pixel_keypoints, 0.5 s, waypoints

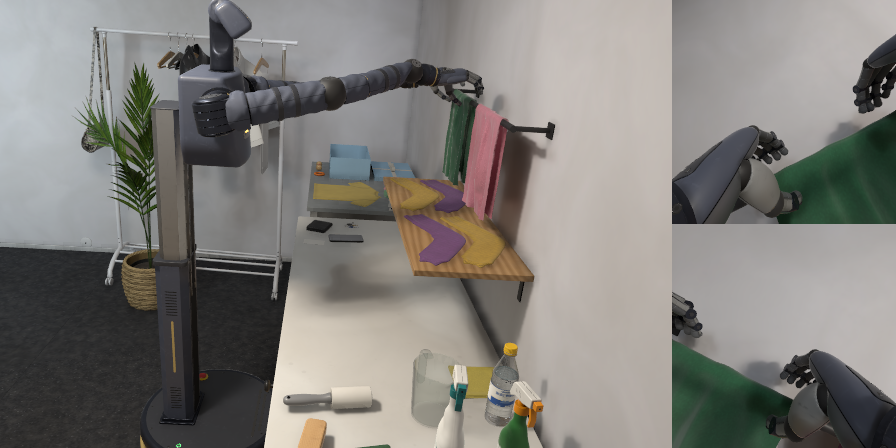R 430 -418 1849, 58 64 51, 80 -56 -21, 54, tips 15 12 124, 21 81 125, 4 82 126, -13 82 122, -28 84 109. L 424 -474 2018, 75 66 -1, -63 73 27, 53, tips 15 -13 125, 21 -81 126, 4 -81 125, -12 -82 121, -27 -84 109. Base. Camera 1042, 6 -93 -35

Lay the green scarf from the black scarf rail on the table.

R615274503624325503640308504t500507499i500496500m500497500r500495500l500495500 L597273503615316502627296504t500494499i500504500m500502500r500506500l500506500 B500500500
